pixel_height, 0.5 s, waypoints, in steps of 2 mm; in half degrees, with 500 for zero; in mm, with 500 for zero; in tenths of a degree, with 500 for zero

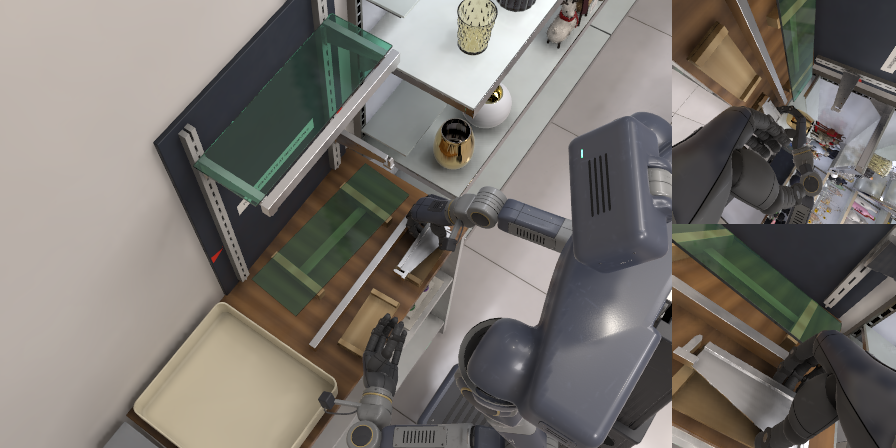R 111 1698 825, -11 99 -6, -84 -7 54, 49, tips 14 -9 123, 21 56 123, 4 55 122, -13 55 119, -28 75 109. L 35 1542 547, 46 -42 78, 25 -79 -57, 48, tips 15 -16 124, 21 -79 125, 4 -78 125, -12 -79 122, -28 -81 109. Base. Camera 2528, -5 89 45, 100 5 0

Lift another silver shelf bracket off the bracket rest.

R420233415501501500483t497519502i499491496m500493497r501492495l500500500 L392325493500500500501t500500500i500500500m500500500r500500500l500500500 B500500500
